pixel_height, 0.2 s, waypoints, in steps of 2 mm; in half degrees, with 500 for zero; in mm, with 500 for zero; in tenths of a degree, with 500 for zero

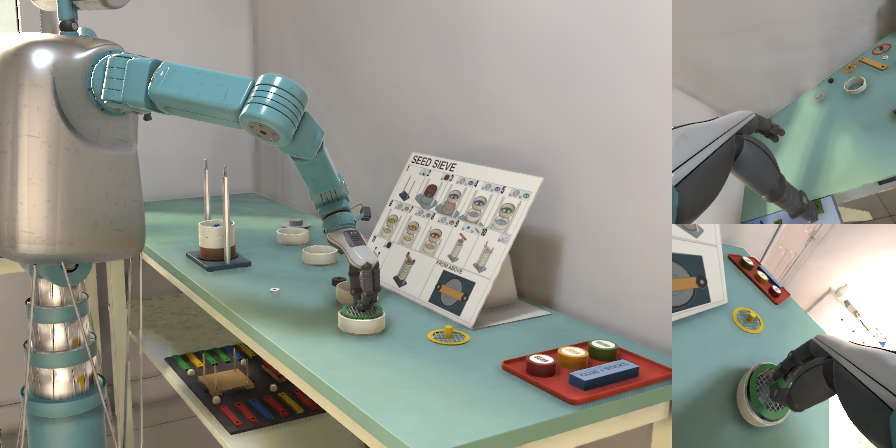R 50 459 1420, 0 100 0, 47 0 -88, 7, tips 15 35 124, 24 58 125, 6 57 126. L -561 174 2145, 0 100 0, -72 0 -69, 96, tips 15 12 123, 24 -106 124, 7 -106 125. Base. Camera 1273, 0 21 98, 100 0 0

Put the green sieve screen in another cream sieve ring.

R361304404500500500493t500506499i500496499m500497499 L127116550t500500500i500500500m500500500
